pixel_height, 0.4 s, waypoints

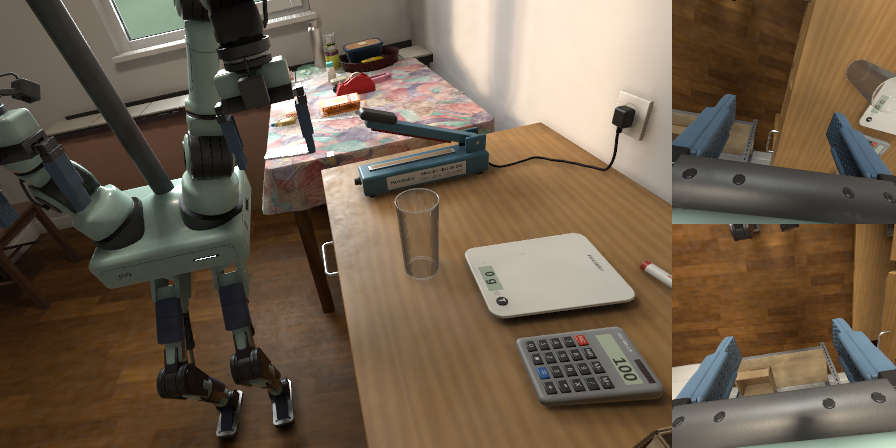R -443 207 434, 0 100 0, 99 0 11, 94. L -133 224 526, 2 100 -4, 99 -1 13, 94. Camera 525, -11 57 81, 98 18 0

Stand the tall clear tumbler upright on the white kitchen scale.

R042206318 L356157240454473485500
